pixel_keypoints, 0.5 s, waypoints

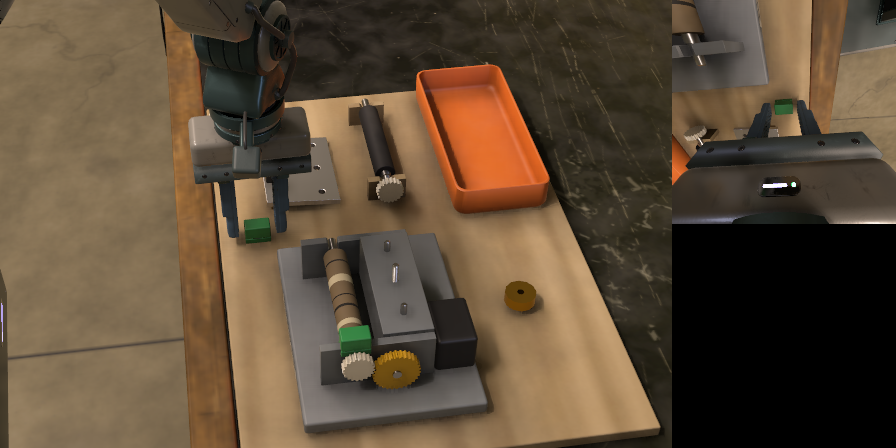R -80 -4 1117, 1 74 67, -99 11 -10, 37. Base. Camera 784, 0 -74 -67

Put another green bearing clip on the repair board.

R417275435455426440395436439 B500500500
